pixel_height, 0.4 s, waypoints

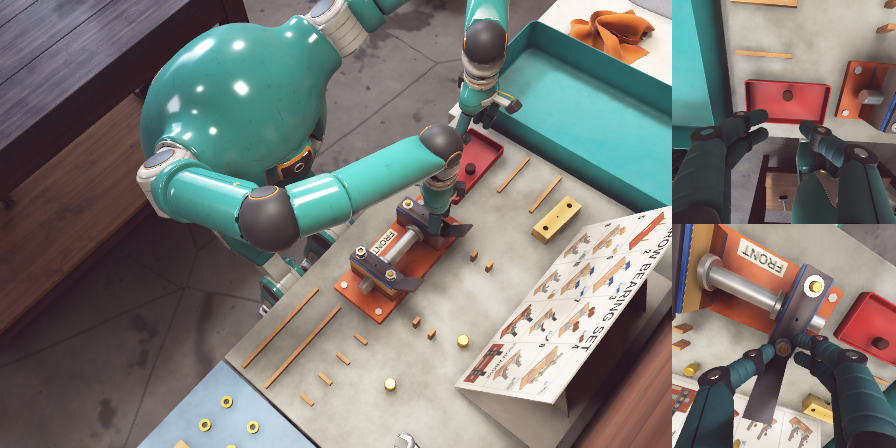R 75 1106 632, 1 100 1, 24 -1 97, 20, tips 0 -19 145, 12 18 147, -12 18 147. L 158 1067 807, 0 100 1, -66 0 -75, 34, tips 0 26 145, 12 -25 146, -12 -25 147. Base. Camera 1209, -9 86 49, 99 11 0

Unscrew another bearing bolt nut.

R437219103500500500490t500504501i500495500m500494500 L473128142500500500499t500500500i500500500m500499500 B500500500
